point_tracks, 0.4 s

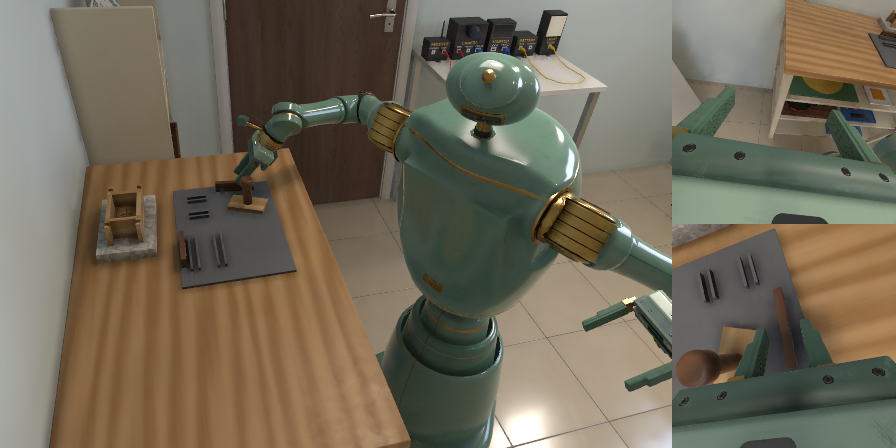R -262 -133 1460, -65 66 38, -18 -62 76, 38. L 440 205 861, -89 44 13, -18 -60 78, 110. Base. Camera 1728, 6 -78 -62
0: (265.0, 142.7, 1.414)
1: (238.8, 180.2, 1.438)
2: (238.0, 168.3, 1.483)
10: (683.1, 320.2, 0.845)
11: (587.9, 321.0, 0.912)
12: (634.9, 385.1, 0.810)
base: (0.000, 0.000, 0.000)

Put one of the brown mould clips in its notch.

0: (263.0, 146.0, 1.420)
1: (237.0, 183.3, 1.443)
2: (236.2, 171.4, 1.488)
10: (683.3, 320.2, 0.845)
11: (588.1, 321.0, 0.912)
12: (635.1, 385.1, 0.810)
